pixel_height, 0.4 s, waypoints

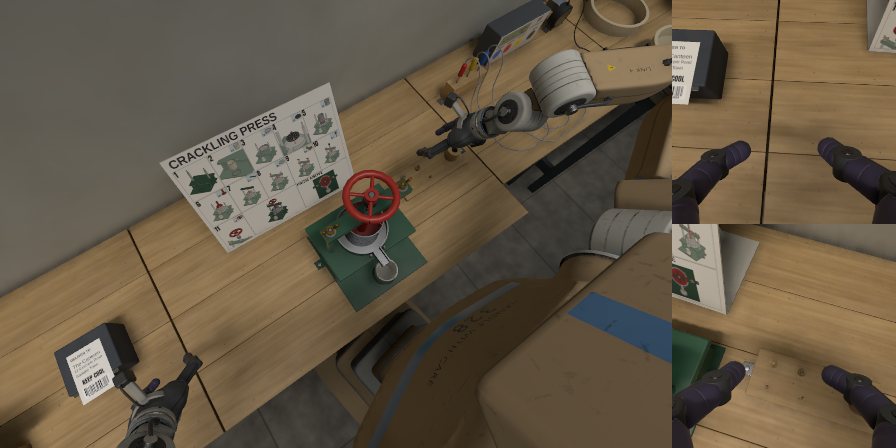R 241 653 447, -38 87 33, 66 0 75, 60, tips 0 -39 146, 0 38 147. L -300 654 -62, -32 87 39, 77 0 63, 52, tips 0 35 146, 0 -34 147. Base. Camera 855, 1 94 34, 100 -1 0

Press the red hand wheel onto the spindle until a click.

done
